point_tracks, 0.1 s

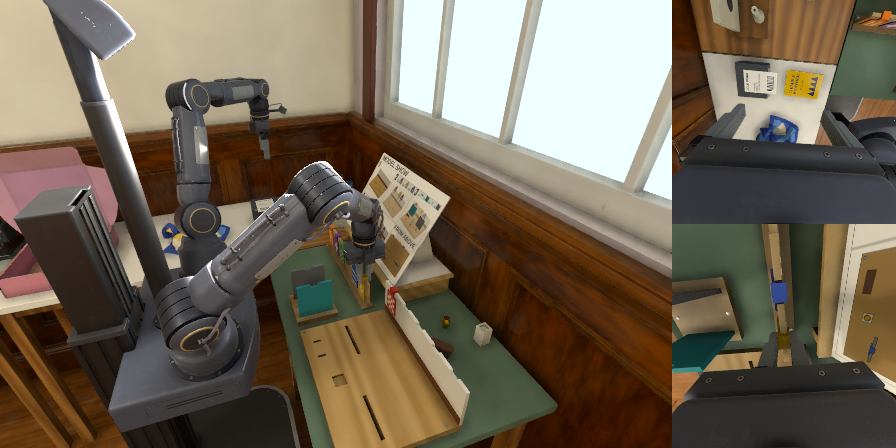R 83 158 1021, 3 87 49, 95 -18 25, 16. L -273 -281 1324, 3 87 49, 31 46 -84, 110. Base. Camera 719, -3 -87 -49
0: (363.4, 242.2, 0.962)
1: (357.4, 277.7, 1.017)
2: (368.7, 275.1, 1.026)
10: (259.6, 118.0, 1.266)
11: (266.2, 154.8, 1.270)
12: (261.7, 145.3, 1.378)
base: (0.000, 0.000, 0.000)

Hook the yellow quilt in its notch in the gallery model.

0: (363.5, 237.4, 0.955)
1: (358.1, 273.2, 1.010)
2: (368.3, 270.9, 1.018)
10: (259.6, 118.0, 1.266)
11: (266.2, 154.8, 1.270)
12: (261.7, 145.3, 1.379)
